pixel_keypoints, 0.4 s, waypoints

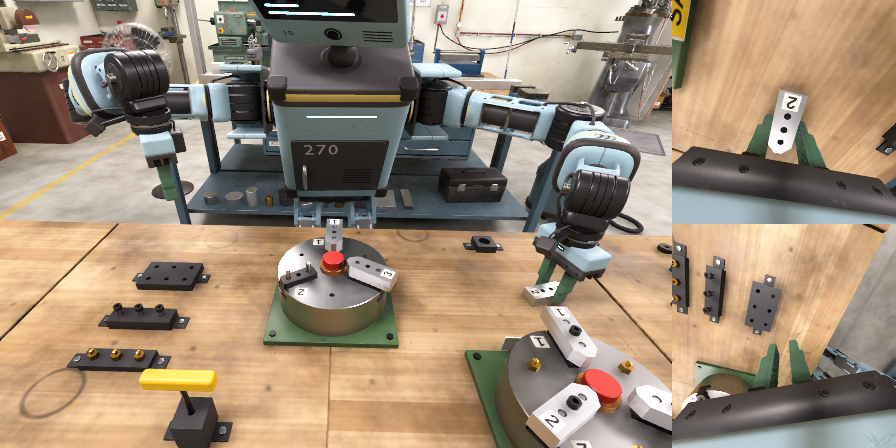R -320 -63 661, -2 84 54, -50 -48 73, 16. L 415 127 664, -1 84 54, -25 -52 82, 32. Base. Camera 480, 2 -84 -54

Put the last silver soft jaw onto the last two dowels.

R317358500 L744477442714556429722567467 B500500500
